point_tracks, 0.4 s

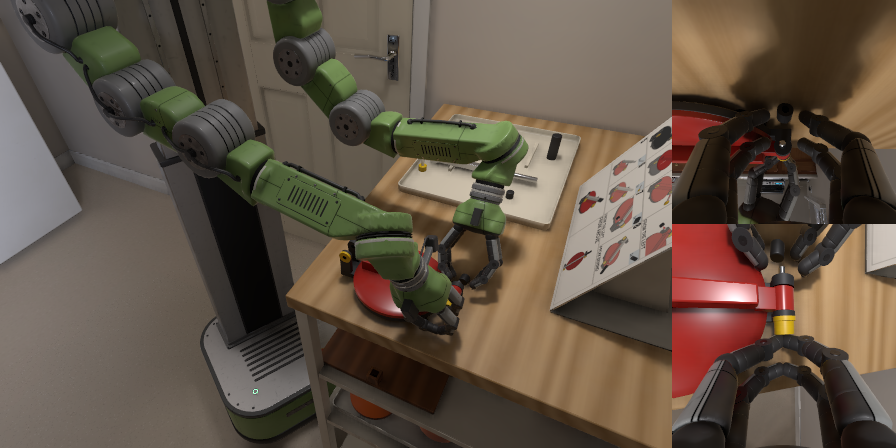R 184 167 779, 47 59 65, 80 2 -60, 0, tips 19 -5 144, 18 3 144, -18 3 143, -18 -6 143. L 244 101 856, -23 96 13, 86 27 -43, 31, tips 18 24 147, 18 -24 147, -18 -24 146, -18 25 146. Base. Camera 671, -7 -76 -64
0: (416.5, 284.4, 0.700)
1: (435.5, 318.0, 0.785)
2: (446.4, 319.7, 0.773)
3: (0.019, -0.005, 0.144)
4: (0.018, 0.003, 0.144)
5: (-0.018, 0.003, 0.143)
6: (-0.018, -0.006, 0.143)
10: (479.6, 215.1, 0.839)
11: (475.6, 279.9, 0.845)
12: (449.3, 271.4, 0.867)
13: (0.018, 0.024, 0.147)
14: (0.018, -0.024, 0.147)
15: (-0.018, -0.024, 0.146)
16: (-0.018, 0.025, 0.146)
base: (0.000, 0.000, 0.000)

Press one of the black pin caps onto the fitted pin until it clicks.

0: (416.5, 284.4, 0.700)
1: (435.5, 318.0, 0.784)
2: (446.4, 319.7, 0.773)
3: (0.019, 0.025, 0.121)
4: (0.018, -0.041, 0.104)
5: (-0.018, -0.039, 0.105)
6: (-0.018, 0.037, 0.107)
10: (479.4, 215.2, 0.840)
11: (475.4, 280.0, 0.845)
12: (449.2, 271.5, 0.867)
14: (0.018, -0.023, 0.147)
15: (-0.018, -0.025, 0.146)
16: (-0.018, 0.024, 0.146)
